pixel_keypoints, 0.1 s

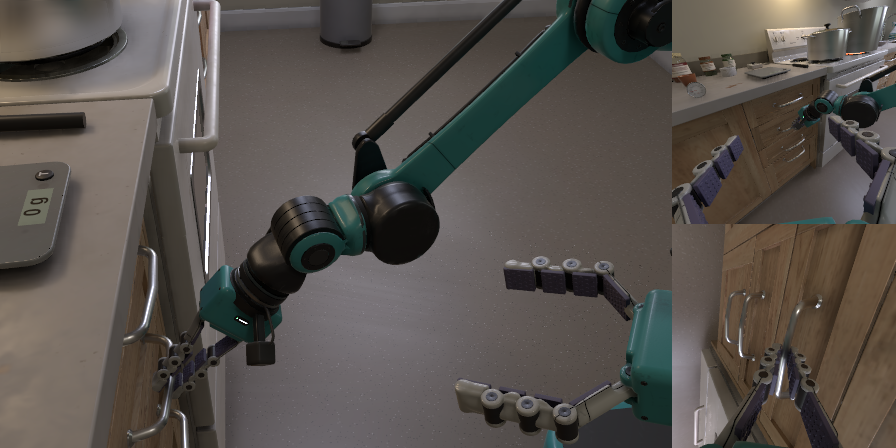R -197 186 877, -65 68 33, -75 -49 -45, 11. L 113 81 557, -87 -7 48, 42 -61 67, 116. Camera 1322, 0 -81 -58

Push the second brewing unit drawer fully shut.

R393634499351742505314717492 L814693500668570500617758500
